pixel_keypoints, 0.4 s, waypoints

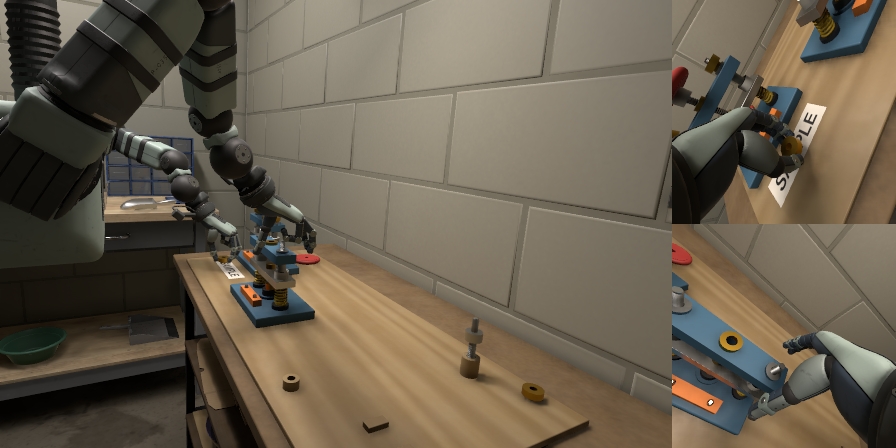R -100 47 787, -7 94 33, 94 -5 35, 81, tips 13 -10 103, 20 89 104, 6 90 106, -8 34 56. L -294 88 1078, -6 98 20, -99 -4 -10, 22, tips 13 -21 104, 20 -56 105, 5 -56 105, -8 -35 47. Base. Camera 353, 6 -98 -19

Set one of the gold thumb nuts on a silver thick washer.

R450445498t499500500i500500500m500500500r500500500 L389479498382547499394547497t501486496i499507498m500506498r500500501 B500500500
